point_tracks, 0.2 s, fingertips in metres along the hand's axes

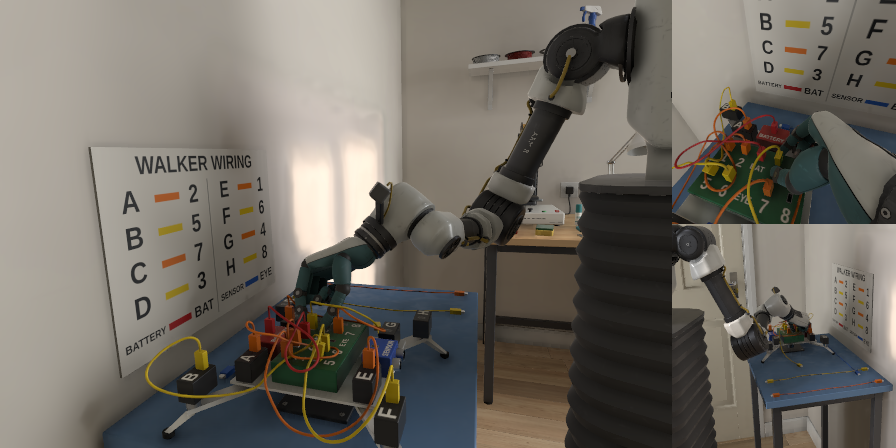R -31 139 584, -20 90 -39, -94 -7 33, 8, tips 15 30 125, 15 62 126, 6 44 74, -10 40 66, -22 39 60. Base. Camera 324, -4 -99 -16
0: (330.6, 242.2, 0.631)
1: (322.8, 318.2, 0.580)
2: (305.4, 315.4, 0.589)
3 thumb: (0.015, 0.030, 0.125)
4 index: (0.015, 0.062, 0.126)
5 middle: (0.006, 0.044, 0.074)
6 ring: (-0.010, 0.040, 0.066)
7 little: (-0.022, 0.039, 0.060)
base: (0.000, 0.000, 0.000)

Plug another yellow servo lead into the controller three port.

0: (327.4, 238.7, 0.627)
1: (321.2, 315.1, 0.578)
2: (304.0, 312.9, 0.587)
3 thumb: (0.014, 0.031, 0.125)
4 index: (0.015, 0.062, 0.125)
6 ring: (-0.010, 0.040, 0.065)
